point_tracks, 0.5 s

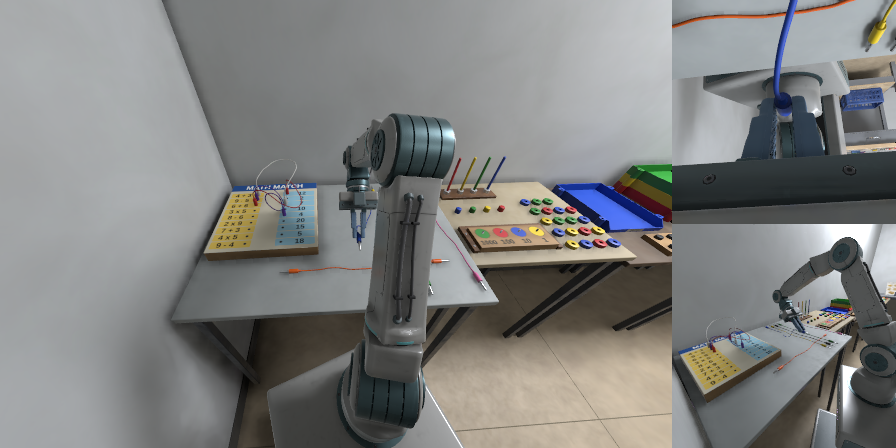R 66 29 648, 2 100 -6, 100 -2 1, 13. Base. Head -23 43. Camera 587, 0 -73 -68
0: (356.8, 192.0, 0.656)
1: (352.1, 233.1, 0.648)
2: (363.4, 233.0, 0.648)
base: (0.000, 0.000, 0.000)
head: (-0.406, 0.749)

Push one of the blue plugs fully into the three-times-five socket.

0: (312.1, 168.9, 0.623)
1: (309.9, 209.2, 0.672)
2: (316.6, 209.4, 0.672)
